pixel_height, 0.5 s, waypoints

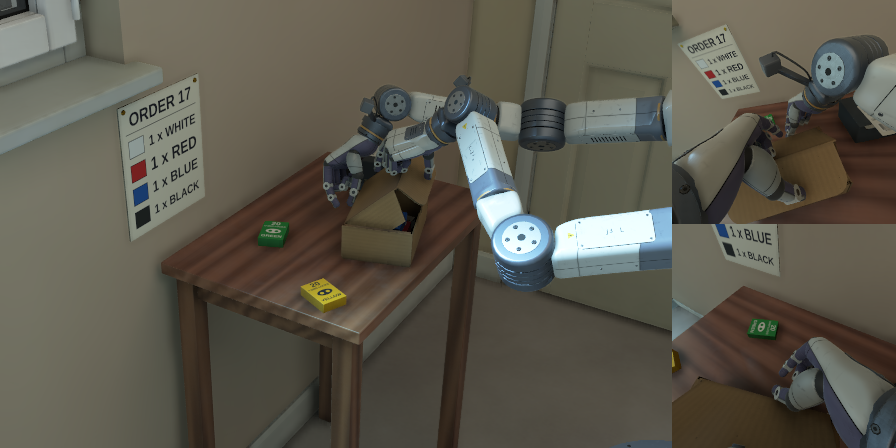R 31 867 1688, 4 82 -58, -93 24 29, 6, tips 15 32 124, 15 62 125, 7 43 74, -10 40 66, -22 39 60. L 144 779 1652, -3 93 36, 99 9 -14, 58, tips 15 4 124, 15 -95 125, 7 -43 74, -10 -40 66, -21 -39 59. Base. Camera 927, 1 48 88, 100 -2 0

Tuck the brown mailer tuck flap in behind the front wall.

R342200060500500500501t499498500i500500500m500500500r500500500l501500500 L399172142500496543496t499496501i500500501m500500500r500500500l500500500
